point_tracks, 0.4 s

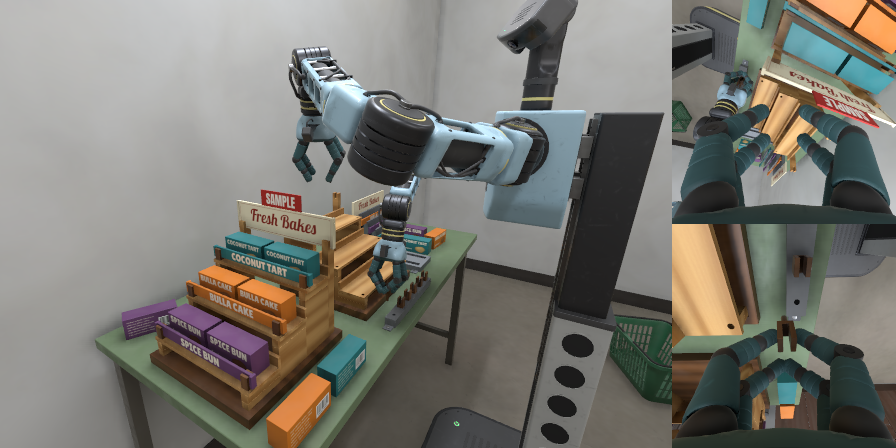R 133 174 910, -12 99 10, 84 16 -52, 12, tips 18 -12 130, 19 16 130, -19 6 128, -19 -5 128. L -36 -116 763, 5 85 53, -98 -5 17, 30, tips 19 23 131, 19 -23 131, -19 -23 131, -19 23 131. Base. Camera 532, 0 -95 -31
0: (390.4, 243.7, 0.898)
1: (378.9, 285.8, 0.918)
2: (389.6, 288.8, 0.901)
3: (0.018, -0.012, 0.130)
4: (0.019, 0.016, 0.130)
5: (-0.019, 0.006, 0.128)
6: (-0.019, -0.005, 0.128)
10: (315.1, 118.3, 0.700)
11: (308.6, 171.6, 0.767)
12: (330.2, 172.1, 0.758)
13: (0.019, 0.023, 0.131)
14: (0.019, -0.023, 0.131)
15: (-0.019, -0.023, 0.131)
16: (-0.019, 0.023, 0.131)
base: (0.000, 0.000, 0.000)

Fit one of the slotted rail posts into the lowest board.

0: (365.0, 234.2, 0.924)
1: (357.2, 276.2, 0.938)
2: (363.5, 277.8, 0.928)
3: (0.018, 0.006, 0.121)
4: (0.019, -0.013, 0.115)
5: (-0.019, -0.015, 0.115)
6: (-0.019, 0.016, 0.115)
10: (315.0, 118.3, 0.700)
11: (308.5, 171.6, 0.767)
12: (330.1, 172.1, 0.759)
14: (0.019, -0.024, 0.131)
